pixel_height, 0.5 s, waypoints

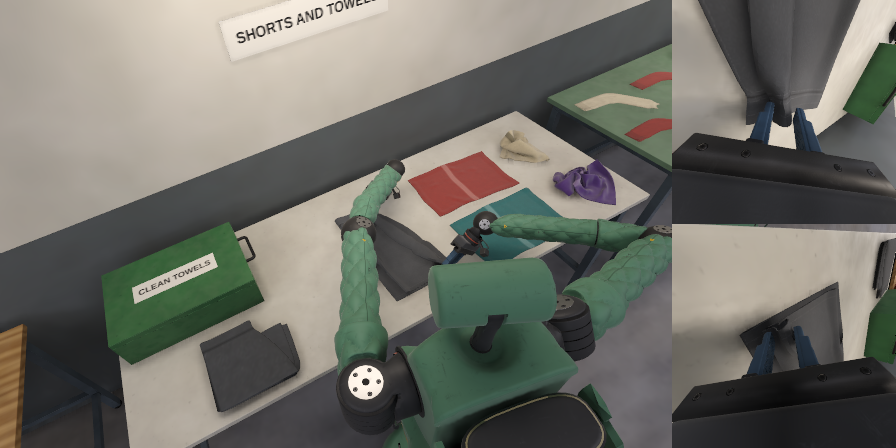R 293 1278 882, -63 71 -32, -63 -71 -32, 28. L -6 1277 1214, -63 70 -33, -62 -71 -32, 28. Base. Camera 1317, -8 75 66, 99 11 0

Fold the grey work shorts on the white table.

R449261044500500499503 L367205046501500496500 B500500500
